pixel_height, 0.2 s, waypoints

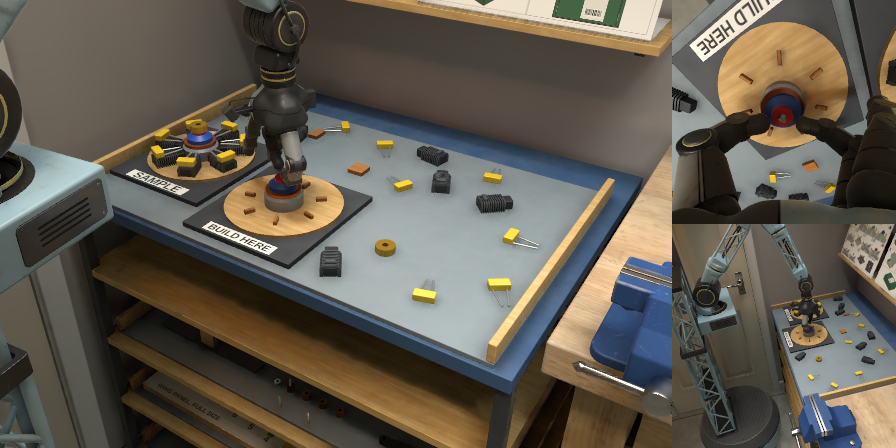R -99 629 1156, 0 100 0, -40 0 92, 32, tips 0 -30 158, 30 112 167, 0 25 160, -30 112 167. Camera 718, 0 54 84, 100 0 0

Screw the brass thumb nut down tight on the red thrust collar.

R282159116501500499508t500496500i500513490m500505500r500513490
